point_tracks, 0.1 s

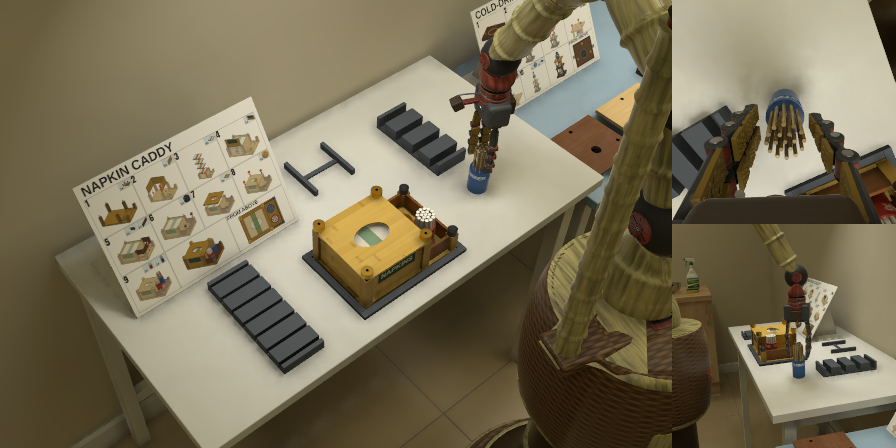R 330 -153 1929, 0 66 75, 21 73 -64, 55. Base. Camera 1447, 0 -66 -75
0: (489.5, 114.2, 1.839)
1: (476.9, 143.3, 1.954)
2: (487.7, 166.3, 1.905)
base: (0.000, 0.000, 0.000)

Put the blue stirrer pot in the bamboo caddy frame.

0: (486.8, 126.7, 1.862)
1: (473.1, 151.7, 1.983)
2: (486.3, 180.4, 1.923)
